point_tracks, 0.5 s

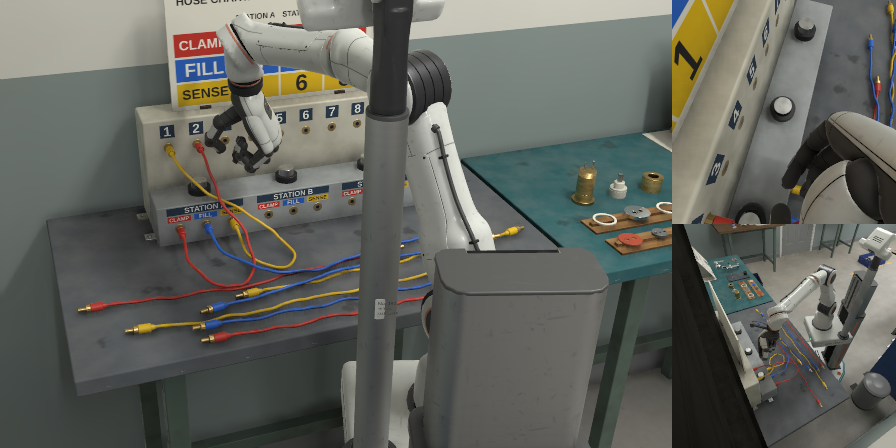R -224 -133 1772, -63 58 52, 78 44 45, 9, tips 24 45 155, 25 88 157, 9 62 105, -14 57 94, -31 56 85. Base. Camera 926, 2 -87 -49
0: (259.2, 119.6, 1.710)
1: (218.9, 154.0, 1.766)
2: (230.6, 160.7, 1.779)
3: (0.024, 0.045, 0.155)
4: (0.025, 0.088, 0.157)
5: (0.009, 0.062, 0.105)
6: (-0.014, 0.057, 0.094)
7: (-0.031, 0.056, 0.085)
base: (0.000, 0.000, 0.000)

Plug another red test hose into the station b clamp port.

0: (284.2, 140.4, 1.688)
1: (256.5, 174.2, 1.773)
2: (269.1, 180.9, 1.776)
3: (0.024, 0.045, 0.154)
7: (-0.030, 0.056, 0.085)
